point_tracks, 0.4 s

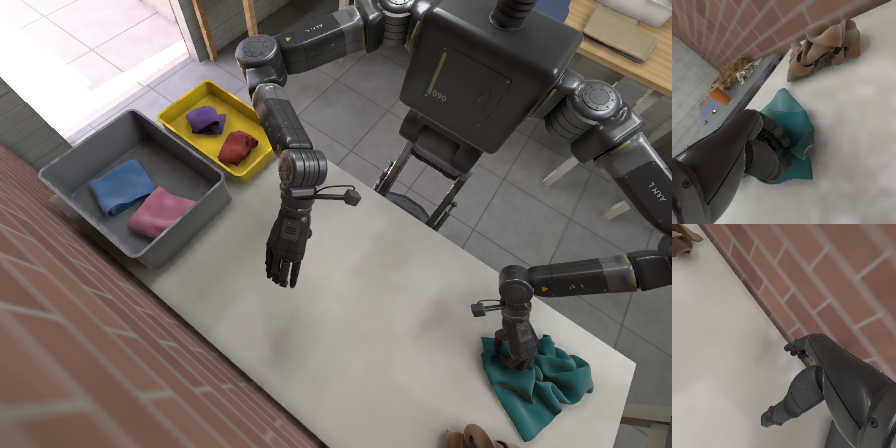R -85 76 721, -7 42 90, -24 87 -43, 96, tips 15 -12 123, 21 105 124, 4 106 125, -12 107 121, -28 104 102. L 427 333 844, -2 56 83, -33 -78 52, 6, tips 16 -44 119, 20 -61 123, 4 -68 123, -12 -67 121, -27 -70 109. Base. Camera 892, 7 -42 -90
0: (294.4, 236.2, 0.612)
1: (304.2, 234.0, 0.745)
2: (288.9, 281.9, 0.696)
3: (0.015, -0.012, 0.123)
4: (0.021, 0.105, 0.124)
5: (0.004, 0.106, 0.125)
6: (-0.012, 0.107, 0.121)
7: (-0.028, 0.104, 0.102)
10: (521.8, 338.7, 0.745)
11: (496.1, 346.0, 0.851)
12: (502.1, 355.8, 0.838)
13: (0.016, -0.044, 0.119)
14: (0.020, -0.061, 0.123)
15: (0.004, -0.068, 0.123)
16: (-0.012, -0.067, 0.121)
17: (-0.027, -0.070, 0.109)
base: (0.000, 0.000, 0.000)

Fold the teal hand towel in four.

0: (294.4, 236.4, 0.612)
1: (304.2, 234.2, 0.745)
2: (288.9, 282.0, 0.696)
4: (0.021, 0.106, 0.124)
5: (0.004, 0.107, 0.126)
7: (-0.028, 0.105, 0.102)
10: (521.2, 338.6, 0.748)
11: (497.4, 348.8, 0.850)
12: (502.2, 356.3, 0.839)
13: (0.018, -0.055, 0.116)
14: (0.021, -0.051, 0.120)
15: (0.004, -0.060, 0.123)
16: (-0.012, -0.062, 0.121)
17: (-0.027, -0.064, 0.109)
